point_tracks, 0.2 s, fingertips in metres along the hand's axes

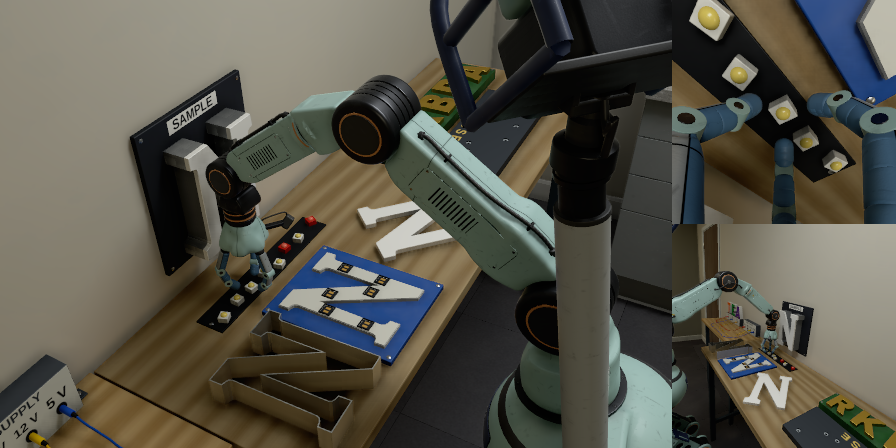R -170 109 1396, 5 80 59, -15 59 -79, 43, tips 0 -29 147, 26 15 147, -26 15 147. Base. Camera 1798, -5 -80 -60
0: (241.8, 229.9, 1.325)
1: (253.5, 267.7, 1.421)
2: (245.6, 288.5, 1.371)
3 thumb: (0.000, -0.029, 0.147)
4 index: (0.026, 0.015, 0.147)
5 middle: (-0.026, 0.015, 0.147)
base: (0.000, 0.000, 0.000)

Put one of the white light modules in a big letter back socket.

0: (242.5, 234.4, 1.331)
1: (253.6, 273.0, 1.425)
2: (246.8, 291.2, 1.381)
3 thumb: (0.000, -0.023, 0.147)
4 index: (0.022, 0.012, 0.147)
5 middle: (-0.022, 0.012, 0.147)
